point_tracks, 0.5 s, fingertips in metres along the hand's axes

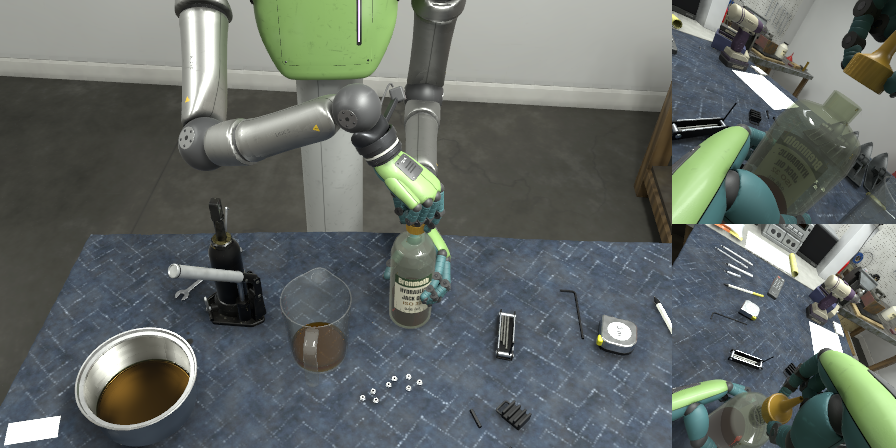R 131 -4 1106, 2 72 69, 86 34 -38, 14, tips 15 27 124, 16 68 125, 6 45 63, -10 43 56, -22 42 51. L 126 106 1205, -59 77 -27, -76 -40 51, 65, tips 18 -9 124, 20 -91 126, 5 -88 125, -12 -92 121, -27 -91 109. Camera 1006, -2 -73 -69
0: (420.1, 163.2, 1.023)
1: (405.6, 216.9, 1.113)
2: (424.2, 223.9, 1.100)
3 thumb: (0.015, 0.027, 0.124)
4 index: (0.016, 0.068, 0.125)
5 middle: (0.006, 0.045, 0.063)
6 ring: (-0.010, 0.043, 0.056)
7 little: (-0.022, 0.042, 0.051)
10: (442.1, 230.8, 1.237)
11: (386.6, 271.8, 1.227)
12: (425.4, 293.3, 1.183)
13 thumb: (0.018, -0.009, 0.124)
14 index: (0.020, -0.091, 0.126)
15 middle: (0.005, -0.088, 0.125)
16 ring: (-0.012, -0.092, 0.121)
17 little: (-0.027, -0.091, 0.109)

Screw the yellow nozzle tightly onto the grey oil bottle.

0: (420.1, 162.4, 1.023)
1: (409.9, 221.5, 1.104)
2: (420.4, 217.7, 1.110)
3 thumb: (0.018, 0.058, 0.112)
4 index: (0.021, 0.035, 0.111)
6 ring: (-0.011, 0.043, 0.056)
7 little: (-0.022, 0.042, 0.050)
10: (442.0, 231.3, 1.238)
11: (389.7, 274.2, 1.224)
12: (421.9, 291.9, 1.188)
13 thumb: (0.015, -0.047, 0.116)
14 index: (0.020, -0.079, 0.128)
15 middle: (0.004, -0.074, 0.123)
16 ring: (-0.012, -0.087, 0.122)
17 little: (-0.028, -0.089, 0.110)
